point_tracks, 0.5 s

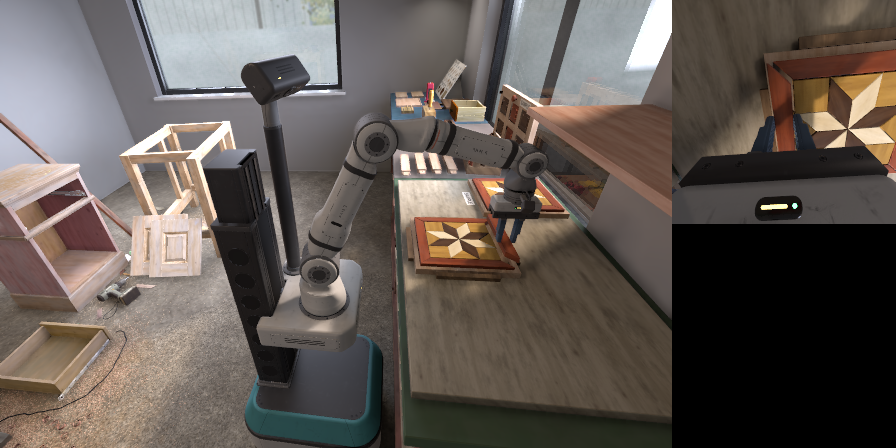R 472 37 894, 5 85 53, -99 -3 14, 26. Base. Camera 630, -5 -84 -54
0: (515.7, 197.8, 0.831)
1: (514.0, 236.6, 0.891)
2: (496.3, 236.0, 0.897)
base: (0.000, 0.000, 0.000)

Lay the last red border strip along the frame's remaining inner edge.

0: (513.0, 203.5, 0.839)
1: (506.7, 241.4, 0.901)
2: (498.6, 241.1, 0.904)
